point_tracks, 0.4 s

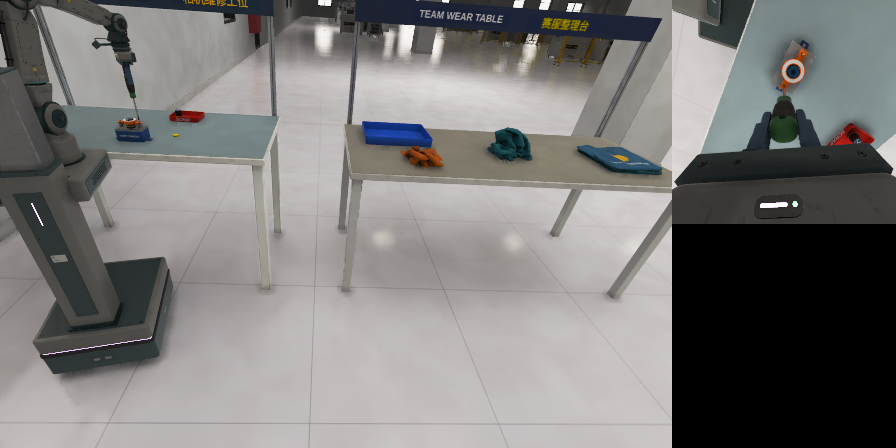R -917 -634 1504, -7 83 55, -59 -48 65, 31. Base. Camera 1476, 6 -83 -55
0: (120.8, 50.0, 1.437)
1: (129.6, 81.3, 1.487)
2: (127.3, 78.9, 1.520)
base: (0.000, 0.000, 0.000)

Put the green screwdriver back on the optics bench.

0: (110.3, 41.4, 1.448)
1: (116.1, 72.7, 1.492)
2: (115.1, 70.5, 1.526)
